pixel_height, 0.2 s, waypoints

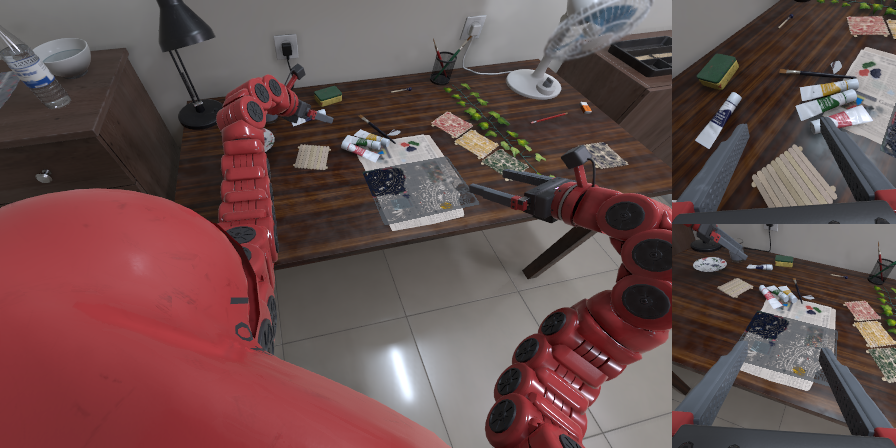R 322 446 414, -39 50 77, 89 0 46, 80. L -55 536 771, 49 63 60, 78 0 -63, 80. Camera 677, 0 82 57, 100 0 0

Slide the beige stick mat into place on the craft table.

R492181232500500500500 L317120119
